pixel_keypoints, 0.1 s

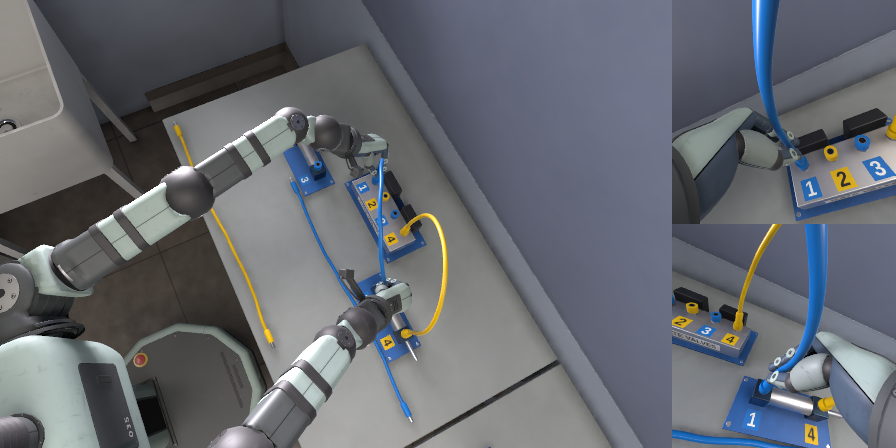R 107 128 914, -12 -11 99, 98 -16 10, 1, tips 14 30 106, 20 41 105, 5 45 107, -8 35 51. L 98 -124 993, 22 58 78, -77 60 -23, 3, tips 13 -29 105, 21 -43 106, 5 -47 107, -8 -34 55. Base. Camera 1009, 5 -31 -95

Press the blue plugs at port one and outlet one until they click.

R565613499545590500552588499t499513496i498496498m500492496 L533361502539421502544416501t500489497i498504498m500507497r500500500 B500500500
